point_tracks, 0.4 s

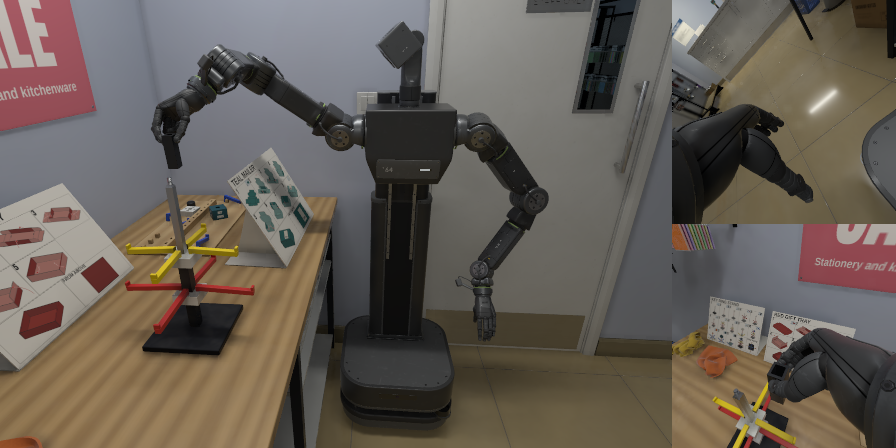R -344 -177 832, 0 97 -25, -100 2 5, 17, tips 14 24 104, 17 54 106, 4 53 105, -8 34 56, -18 33 50. L 495 365 1400, 2 92 40, 9 -40 91, 81, tips 13 10 103, 18 -89 104, 3 -90 105, -11 -90 102, -24 -88 86. Base. Camera 1386, -2 -92 -39
0: (174.2, 86.1, 0.862)
1: (177.3, 136.9, 0.831)
2: (159.7, 137.4, 0.833)
3: (0.014, 0.024, 0.104)
4: (0.017, 0.054, 0.106)
5: (0.004, 0.053, 0.105)
6: (-0.008, 0.034, 0.056)
7: (-0.018, 0.033, 0.050)
10: (481.7, 298.7, 1.353)
11: (474.1, 318.9, 1.446)
12: (480.7, 337.2, 1.354)
13: (0.013, 0.010, 0.103)
14: (0.018, -0.089, 0.104)
15: (0.003, -0.090, 0.105)
16: (-0.011, -0.090, 0.102)
17: (-0.024, -0.088, 0.086)
base: (0.000, 0.000, 0.000)

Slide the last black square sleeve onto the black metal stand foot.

0: (174.1, 79.6, 0.837)
1: (174.2, 131.8, 0.806)
2: (163.1, 132.2, 0.807)
3: (0.014, 0.037, 0.100)
4: (0.017, 0.046, 0.104)
5: (0.004, 0.047, 0.103)
10: (481.7, 298.6, 1.353)
11: (474.1, 318.9, 1.446)
12: (480.7, 337.2, 1.354)
